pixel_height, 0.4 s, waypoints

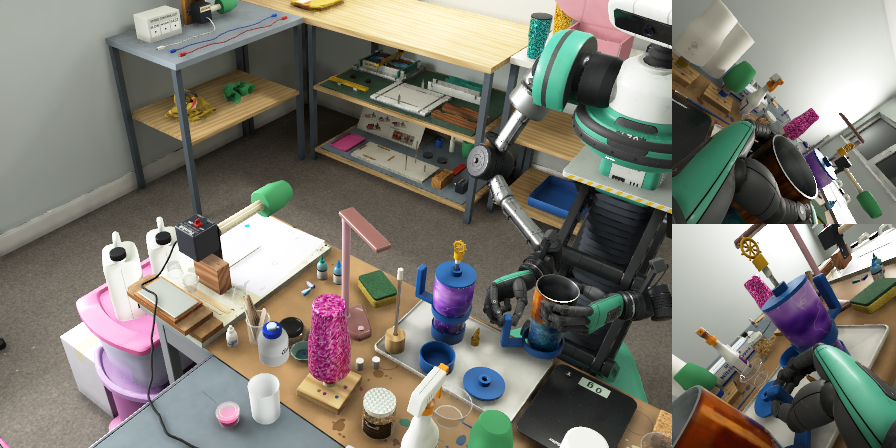R 368 959 989, -14 28 -95, -99 4 16, 11, tips 15 33 124, 23 59 125, 6 59 125, -10 43 55, -22 42 51. L 450 882 983, -86 2 51, 51 2 86, 74, tips 18 -1 124, 21 -90 125, 4 -89 125, -13 -90 122, -27 -92 108. Base. Camera 1051, 0 58 81, 100 0 0

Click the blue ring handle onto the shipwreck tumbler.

R504325078507497494489t501520493i499491497m499489495r500499500l501499500 L552295165500500500485t502434481i499537494m501521496r501510500l501502501
